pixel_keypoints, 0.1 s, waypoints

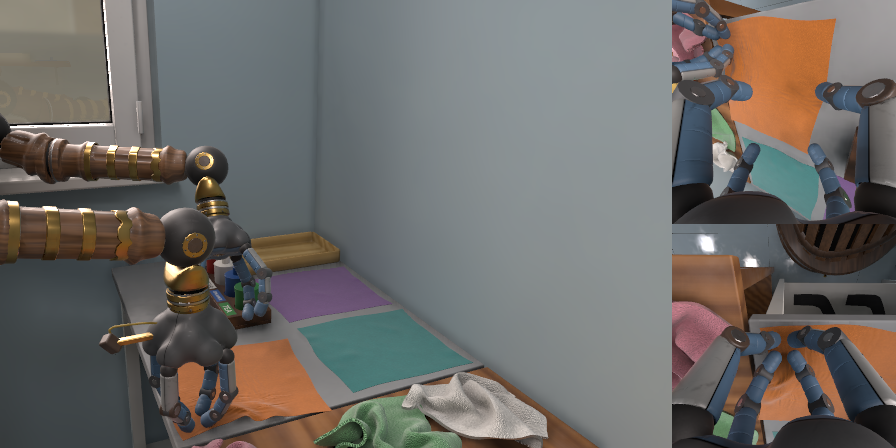R -215 288 880, -3 96 30, 30 -27 91, 20, tips 0 -19 179, 20 0 178, 0 20 179, -20 2 179. L -199 164 1063, 18 97 -17, -91 23 35, 113, tips 0 66 179, 66 0 179, 0 -66 179, -66 0 179. Base. Camera 1341, 3 -95 -30

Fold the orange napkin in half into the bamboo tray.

R351678496347797494363771499t500498501i500500500m500500500r500496500 L383536499361640500424621499t500500500i500500500m500499500r500500500 B500500500
